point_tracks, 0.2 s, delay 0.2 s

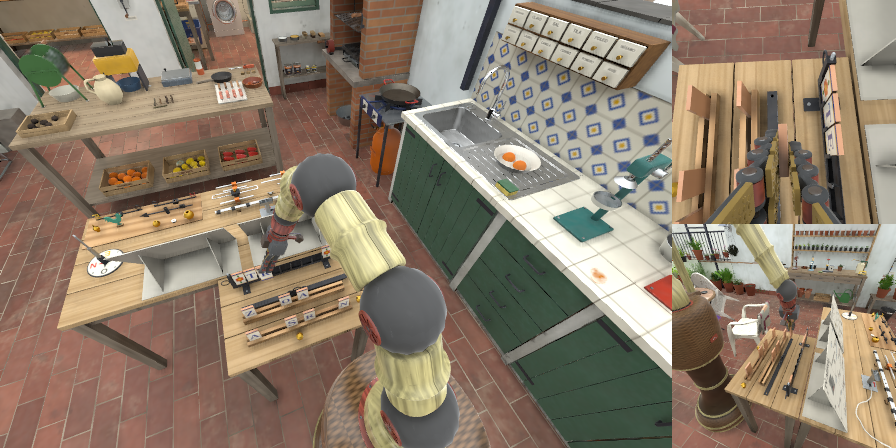R -263 161 1015, -40 71 59, -36 -71 61, 7. Base. Camera 1102, 0 -64 -77
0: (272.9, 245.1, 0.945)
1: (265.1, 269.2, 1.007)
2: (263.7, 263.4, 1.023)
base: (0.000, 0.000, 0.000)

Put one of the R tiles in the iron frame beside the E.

0: (276.6, 228.9, 0.999)
1: (268.8, 251.9, 1.064)
2: (267.7, 247.9, 1.076)
